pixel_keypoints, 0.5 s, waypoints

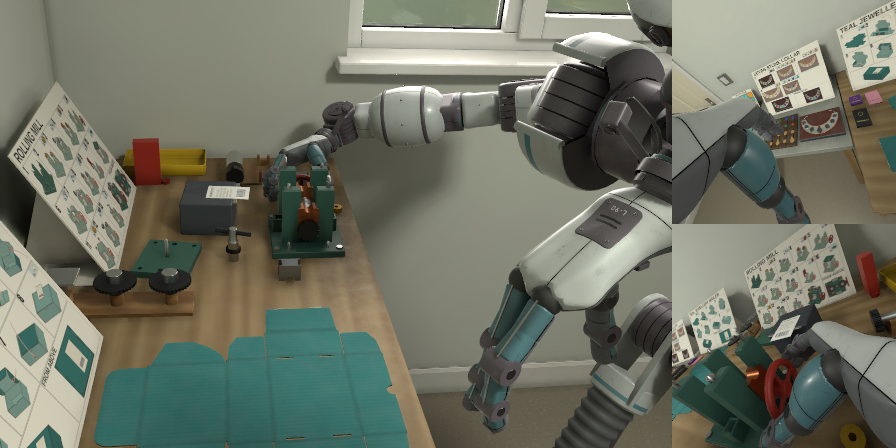R -78 -75 1632, 9 83 -55, -99 2 -14, 106, tips 20 -5 153, 33 120 155, 9 122 155. L 179 124 613, -5 88 47, 85 -20 48, 119, tips 21 14 152, 30 -130 154, 6 -130 154. Base. Camera 758, 5 -88 -47

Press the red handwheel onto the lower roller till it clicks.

R462385510494444510436445510t500500500i500500500m500500500 L739534500 B500500500
